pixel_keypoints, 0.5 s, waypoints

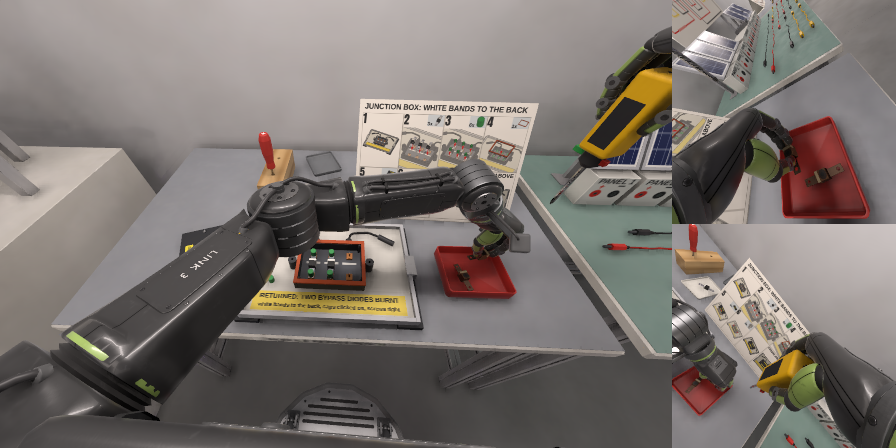R 402 -148 328, 0 67 75, -28 -72 64, 36, tips 16 21 124, 21 72 126, 4 72 125, -13 67 121, -28 67 109. L 328 59 525, 4 66 75, -98 19 -11, 16, tips 15 -31 124, 24 -62 125, 7 -62 125, -10 -42 56, -22 -41 51. Base. Head 4 48. Camera 479, 0 -66 -75

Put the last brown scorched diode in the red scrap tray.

R881157496806347513775328483t502534489i499480494m500489496r501496499l500500500 L666501558636552550645549546t501494498i499503499m500503499r500500500l500500500 B500500500 E501500
